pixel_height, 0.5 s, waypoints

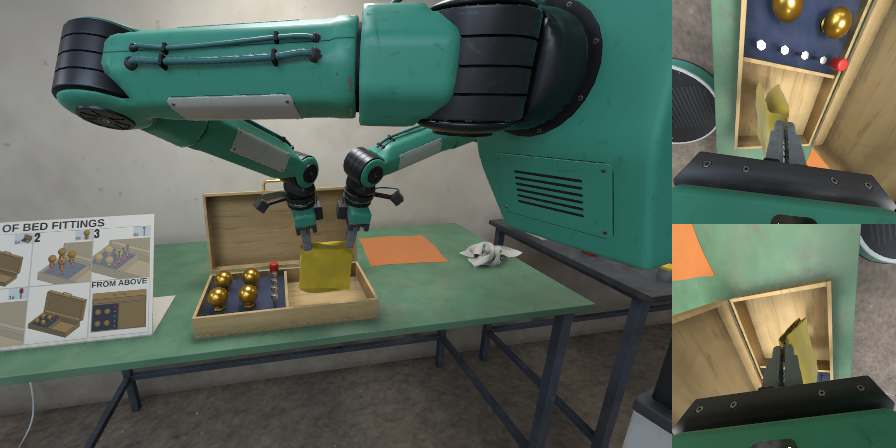R 28 301 800, -15 94 29, 13 32 -94, 4. L -78 299 782, 3 95 32, -21 -30 93, 3. Base. Camera 494, -1 30 95, 100 2 0

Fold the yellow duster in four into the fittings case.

R355246200476498495497 L308248204475502496502
